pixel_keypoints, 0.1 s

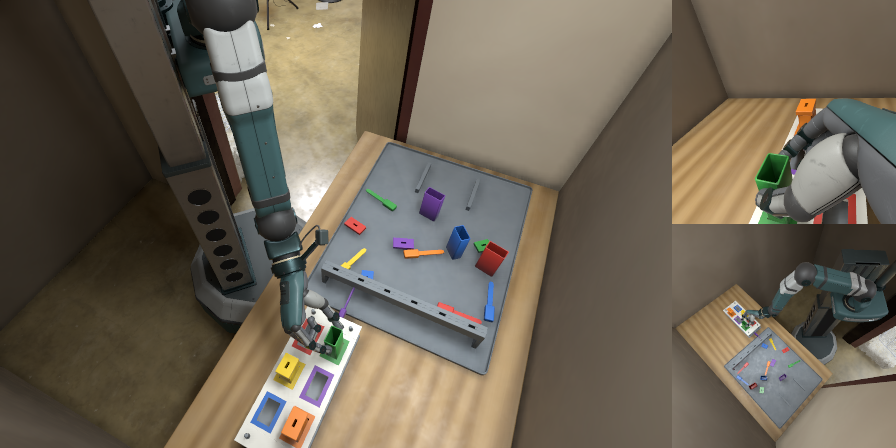R -9 207 724, 70 65 31, -44 73 -52, 18, tips 15 23 124, 15 68 125, 7 43 71. Base. Camera 828, 0 -58 -81

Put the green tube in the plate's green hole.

R447616525498664516491681527t500503499i500496499m500500500 B500500500
